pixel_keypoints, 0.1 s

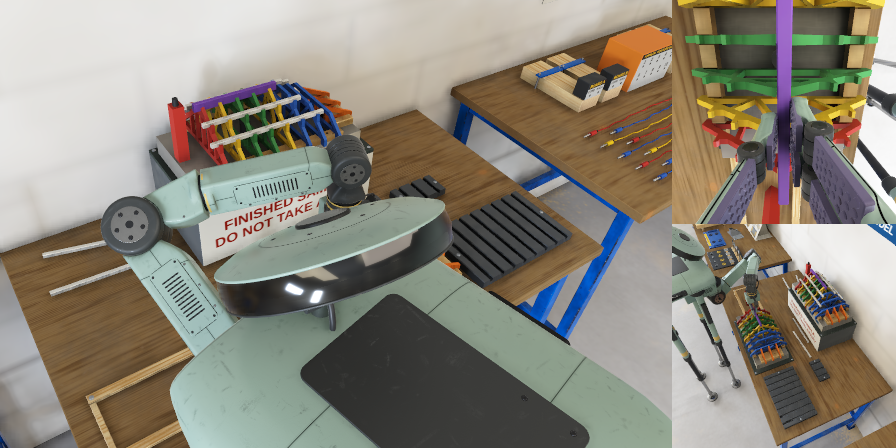R 4 76 1167, -7 74 67, 57 58 -58, 9. Base. Camera 1062, 7 -73 -68

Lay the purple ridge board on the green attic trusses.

R505490501498553499504563504 B500500500
